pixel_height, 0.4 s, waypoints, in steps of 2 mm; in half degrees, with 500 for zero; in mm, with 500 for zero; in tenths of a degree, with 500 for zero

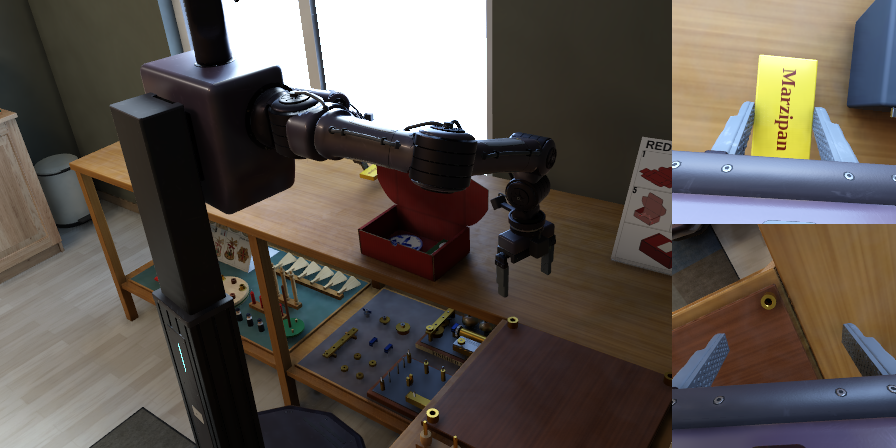R 295 812 1114, 0 100 0, 85 0 52, 110. L 14 884 1875, 28 89 36, 78 0 -62, 56. Base. Camera 1723, -6 49 87, 99 12 0

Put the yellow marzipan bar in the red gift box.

R524278455 L373167419500500500496 B500500500
